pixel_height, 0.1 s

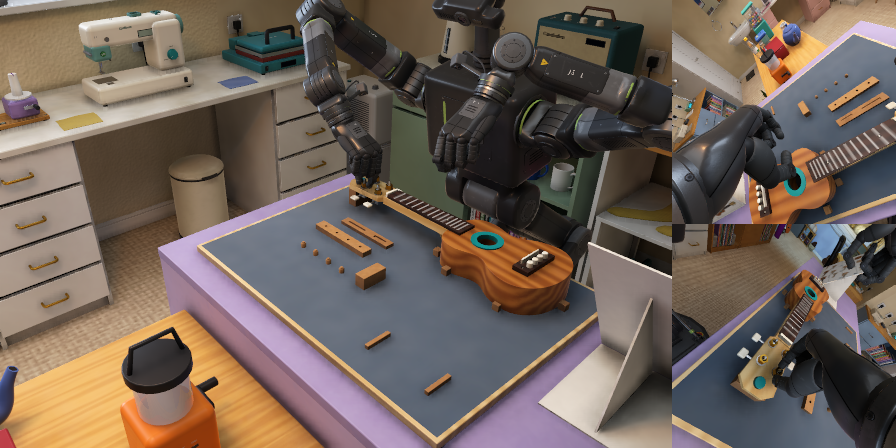R 58 598 1201, 0 100 0, 73 0 -68, 5, tips 16 32 125, 16 59 126, 7 45 63, -10 43 56, -22 42 51. L 215 483 1008, 0 100 0, 77 0 64, 10, tips 17 -29 106, 17 -65 108, 6 -43 74, -10 -40 66, -21 -39 59. Base. Camera 686, 0 51 86, 100 1 0

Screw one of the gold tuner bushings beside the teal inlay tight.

R364178093500490500498t500502499i500500499r500499500l501500501 L454170203t500500500i500500500m500500500r500500500l500500500 B500500500
